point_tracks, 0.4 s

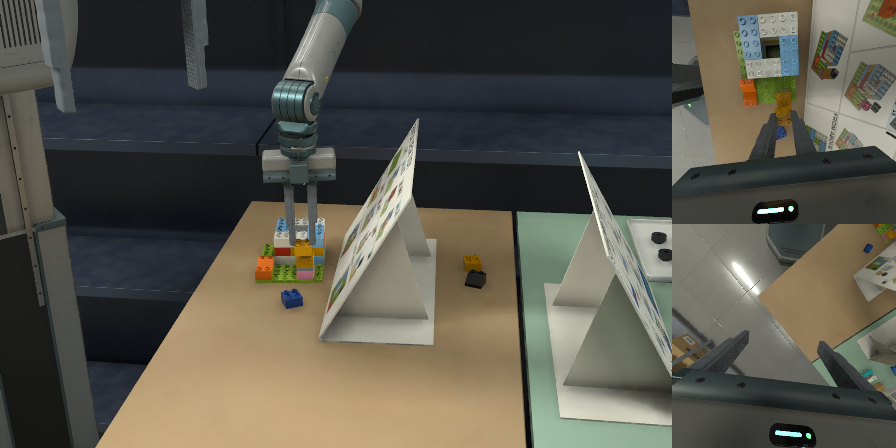R -203 -137 885, 2 91 40, 83 -24 51, 128. L -62 24 1640, 3 92 40, 100 -4 3, 25. Base. Camera 1604, -2 -91 -40
0: (118.2, -38.1, 0.837)
1: (59.8, 98.6, 0.848)
2: (199.4, 74.2, 0.923)
10: (298.7, 175.4, 1.592)
11: (313.5, 235.5, 1.641)
12: (289.4, 236.6, 1.640)
base: (0.000, 0.000, 0.000)

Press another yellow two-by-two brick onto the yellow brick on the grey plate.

0: (118.5, -37.3, 0.836)
1: (60.2, 99.5, 0.847)
2: (199.9, 74.9, 0.923)
10: (301.4, 173.8, 1.617)
11: (308.9, 233.4, 1.665)
12: (298.2, 233.5, 1.666)
